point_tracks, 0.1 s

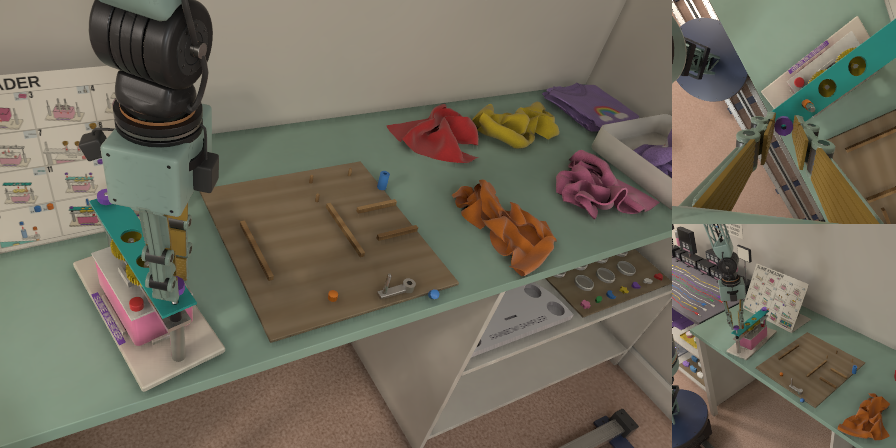R -224 69 750, -15 74 66, 13 -65 75, 29. Base. Camera 780, 14 -74 -66
0: (164.9, 207.1, 0.671)
1: (163.1, 287.2, 0.732)
2: (175.9, 261.6, 0.768)
base: (0.000, 0.000, 0.000)

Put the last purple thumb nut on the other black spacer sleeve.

0: (165.2, 212.7, 0.677)
1: (167.2, 284.2, 0.748)
2: (172.7, 273.0, 0.764)
